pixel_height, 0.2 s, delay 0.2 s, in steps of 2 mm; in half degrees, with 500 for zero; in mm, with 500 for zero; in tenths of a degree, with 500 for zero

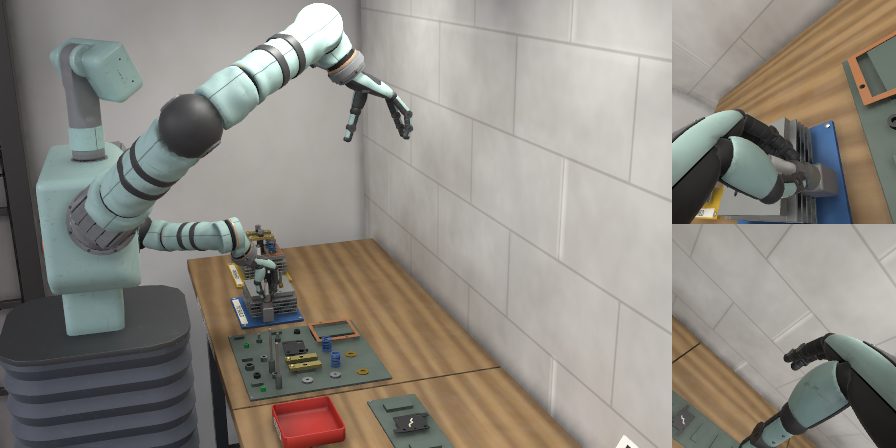R 61 292 1411, 0 100 0, 97 0 24, 81, tips 13 -10 103, 18 89 104, 3 90 105. L -194 796 1938, 0 100 1, -70 1 -72, 12, tips 13 -25 104, 20 -49 105, 5 -50 105. Base. Camera 1756, -1 30 95, 100 3 0

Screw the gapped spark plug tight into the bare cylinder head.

R375133732500500500500 L266293480498603502488t500487496i499506498m499507497 B500500500
